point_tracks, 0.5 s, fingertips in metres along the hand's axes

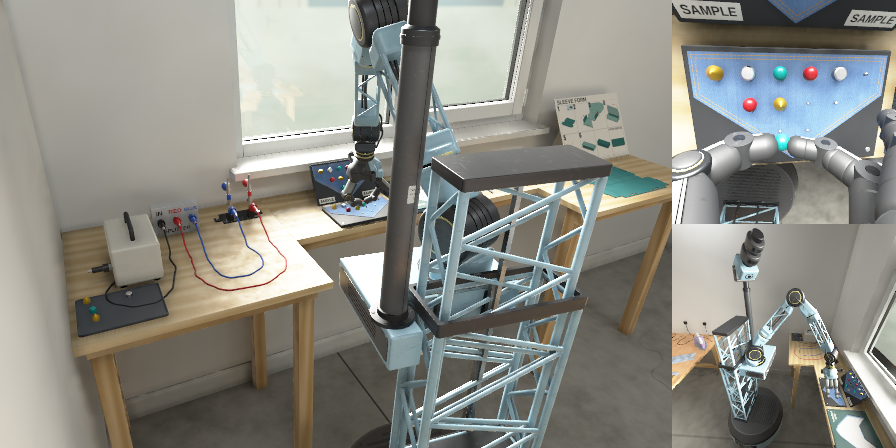R 93 -71 1727, 1 80 59, 91 -25 33, 8, tips 0 -18 158, 30 104 172, 0 13 161, -30 105 171. Base. Camera 773, 3 -89 -46
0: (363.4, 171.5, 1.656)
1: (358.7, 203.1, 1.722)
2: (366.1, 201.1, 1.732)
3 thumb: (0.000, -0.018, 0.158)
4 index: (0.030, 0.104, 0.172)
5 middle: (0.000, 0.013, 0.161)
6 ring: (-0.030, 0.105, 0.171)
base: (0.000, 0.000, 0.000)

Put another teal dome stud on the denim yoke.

0: (362.9, 179.5, 1.669)
1: (359.3, 210.3, 1.737)
2: (364.5, 208.9, 1.743)
3 thumb: (0.000, -0.016, 0.157)
4 index: (0.030, 0.106, 0.170)
5 middle: (0.000, 0.009, 0.158)
6 ring: (-0.030, 0.108, 0.170)
